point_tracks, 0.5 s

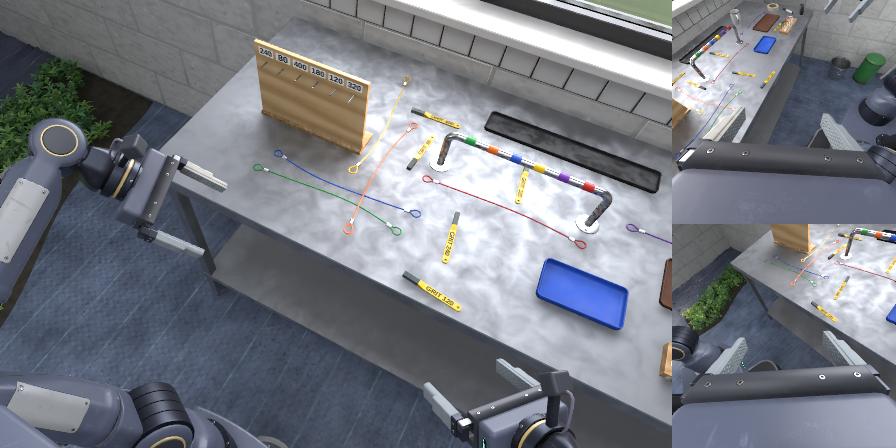R 184 218 657, -36 -24 90, 93 -18 32, 110. L -204 -11 746, 79 41 46, -18 86 -47, 110. Base. Camera 985, 3 -54 -84
0: (530.7, 436.0, 0.548)
1: (427.0, 393.9, 0.636)
2: (505.7, 367.0, 0.677)
10: (131.2, 181.5, 0.691)
11: (192.6, 252.9, 0.716)
12: (218.3, 182.2, 0.776)
base: (0.000, 0.000, 0.000)

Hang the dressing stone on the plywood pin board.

0: (528.7, 439.0, 0.545)
1: (424.8, 396.1, 0.633)
2: (504.2, 368.8, 0.674)
10: (127.5, 182.9, 0.688)
11: (189.5, 254.4, 0.712)
12: (215.4, 183.2, 0.773)
base: (0.021, -0.004, -0.039)
